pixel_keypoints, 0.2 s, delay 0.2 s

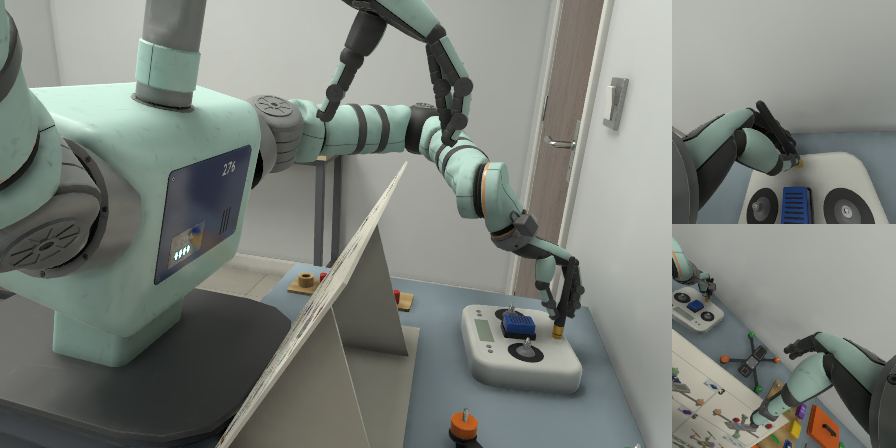R 40 -82 389, -12 93 34, 95 20 -22, 81, tips 13 -10 103, 18 89 104, 3 90 105. L 314 121 696, 10 99 -4, -94 8 -33, 7, tips 12 -29 104, 20 -49 105, 5 -48 105. Base. Camera 402, 4 -95 -32

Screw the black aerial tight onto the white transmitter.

R576113503 L734503501714627512729631491t503486495i499505498m500505498 B500500500
